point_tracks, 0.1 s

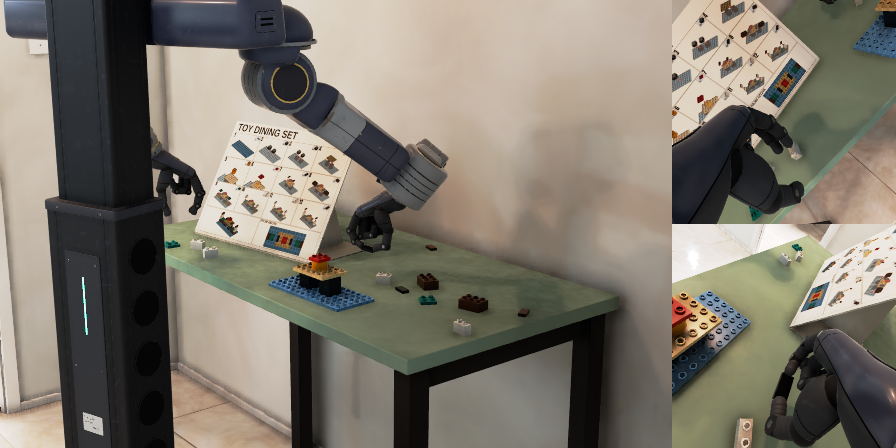R 68 57 2203, -10 99 12, -76 -15 63, 16, tips 17 25 107, 17 67 108, 6 44 67, -10 41 60, -22 41 54. L -343 -33 2300, 1 97 24, -93 10 -36, 41, tips 15 -18 124, 24 -75 126, 7 -75 126, -10 -40 66, -21 -39 60. Base. Camera 1413, -1 -97 -24
0: (373.1, 193.8, 2.189)
1: (373.7, 251.7, 2.192)
2: (360.6, 248.8, 2.215)
3: (0.017, 0.025, 0.107)
4: (0.017, 0.067, 0.108)
5: (0.006, 0.044, 0.067)
6: (-0.010, 0.041, 0.060)
7: (-0.022, 0.041, 0.054)
10: (176.8, 154.4, 2.271)
11: (165.6, 209.4, 2.289)
12: (192.9, 206.9, 2.311)
13: (0.015, -0.018, 0.124)
14: (0.024, -0.075, 0.126)
15: (0.007, -0.075, 0.126)
16: (-0.010, -0.040, 0.066)
17: (-0.021, -0.039, 0.060)
base: (0.000, 0.000, 0.000)

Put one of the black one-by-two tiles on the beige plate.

0: (365.3, 193.1, 2.183)
1: (367.3, 251.0, 2.186)
2: (353.9, 248.9, 2.203)
3: (0.018, 0.026, 0.105)
4: (0.018, 0.064, 0.107)
6: (-0.010, 0.040, 0.060)
7: (-0.021, 0.040, 0.055)
10: (176.8, 154.4, 2.271)
11: (165.5, 209.5, 2.289)
12: (193.0, 206.9, 2.311)
13: (0.015, -0.019, 0.124)
14: (0.023, -0.075, 0.126)
17: (-0.021, -0.039, 0.059)
